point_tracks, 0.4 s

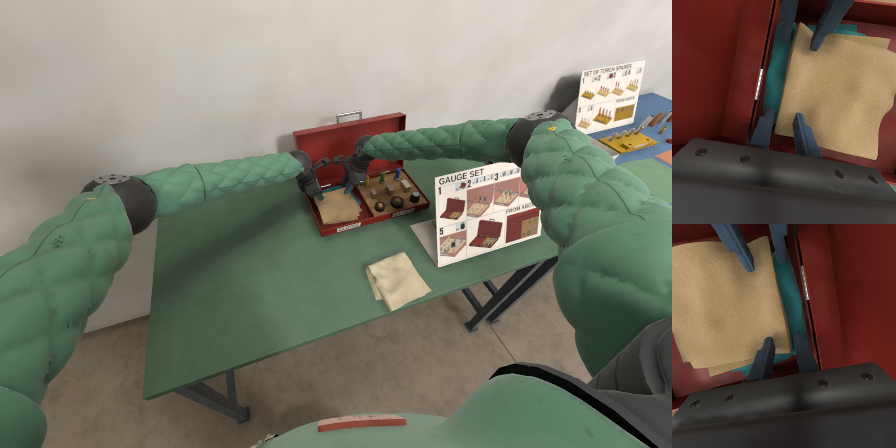R 38 -144 1113, -33 54 77, -32 -84 44, 27. L -64 -117 1089, 28 37 89, 32 83 -45, 28. Base. Head -14 49. Camera 795, 0 -65 -76
0: (356.3, 165.7, 1.020)
1: (346.5, 191.5, 1.103)
2: (342.4, 182.2, 1.124)
10: (307.1, 177.0, 0.983)
11: (320.4, 197.7, 1.079)
12: (316.8, 188.1, 1.100)
base: (0.000, 0.000, 0.000)
head: (-0.249, 0.849)

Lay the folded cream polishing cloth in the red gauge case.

0: (356.2, 162.6, 1.010)
1: (346.4, 188.7, 1.093)
2: (342.3, 179.3, 1.113)
10: (307.4, 173.7, 0.972)
11: (320.1, 194.8, 1.069)
12: (316.4, 185.0, 1.090)
